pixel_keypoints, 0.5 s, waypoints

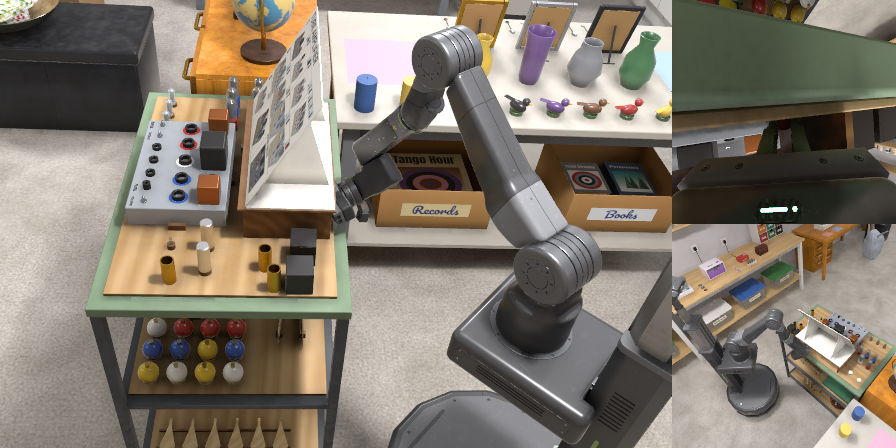R -86 -6 1529, -87 48 -8, 42 64 -65, 17. Base. Camera 1068, 7 -73 -68

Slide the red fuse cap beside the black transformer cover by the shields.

R544446515498477514503488518 B500500500
